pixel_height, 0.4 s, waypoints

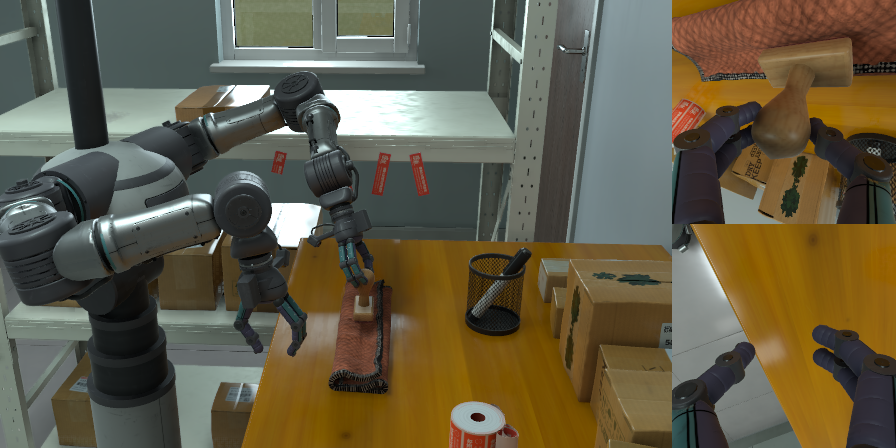R -71 437 728, 17 98 -5, 95 -18 -27, 33, tips 0 -22 96, 8 21 97, -8 22 97. L 42 490 1010, 32 83 -46, 47 28 84, 23, tips 0 17 96, 8 -18 97, -8 -17 96. Camera 589, 0 37 93, 100 0 0

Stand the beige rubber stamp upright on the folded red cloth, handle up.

R275343152500500500501t500499500i500501500m500500500 L363281093500501500485t500483493i500515495m500514495
